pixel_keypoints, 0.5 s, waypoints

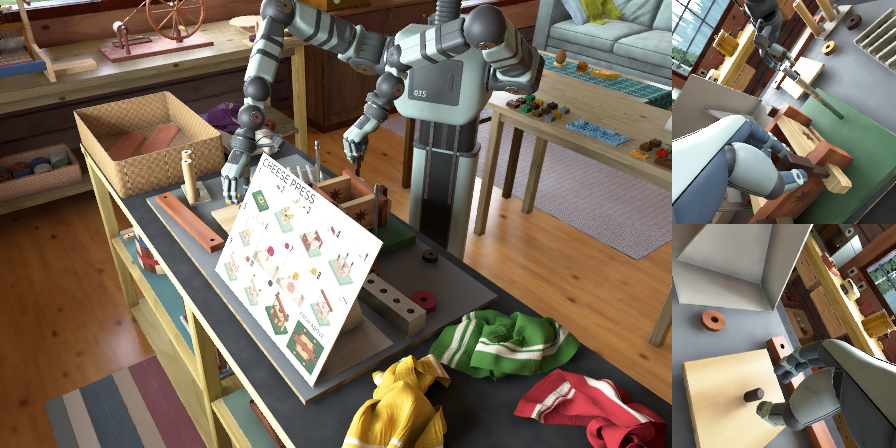R -247 -73 1424, 1 84 55, -46 49 -74, 33, tips 13 17 105, 20 62 105, 5 62 105, -8 34 55. L 52 -170 1435, 4 84 55, 86 -31 41, 5, tips 13 -25 104, 14 -48 106, 5 -38 53, -8 -36 46. Base. Camera 1633, 0 -84 -55

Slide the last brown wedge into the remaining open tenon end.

R399394500411449502397464498t500500500i500500500m500500500r500500500 L518321489525385491514390489t500504500i499495499m500500500r500500500
